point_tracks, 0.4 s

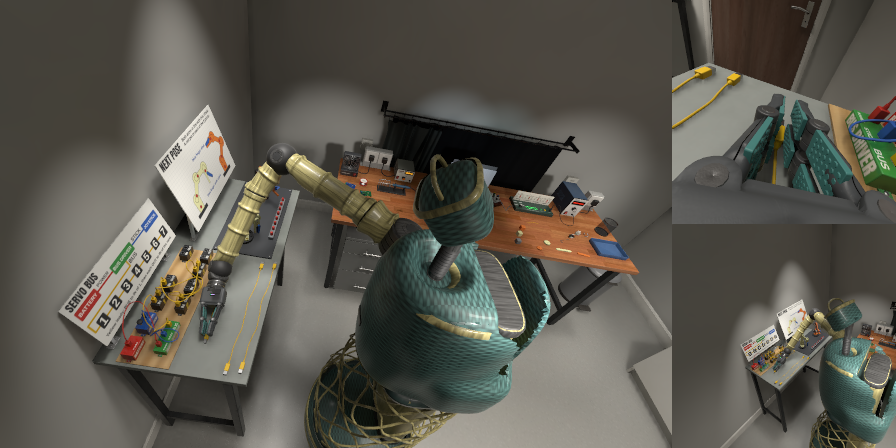R -451 370 1124, -2 87 -50, -99 -9 -11, 11. Base. Camera 1140, 15 -70 -70
0: (213.0, 295.3, 1.184)
1: (210.3, 329.2, 1.126)
2: (201.1, 328.7, 1.122)
base: (0.000, 0.000, 0.000)

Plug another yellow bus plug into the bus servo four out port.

0: (212.5, 293.6, 1.175)
1: (208.1, 327.6, 1.116)
2: (202.1, 327.3, 1.114)
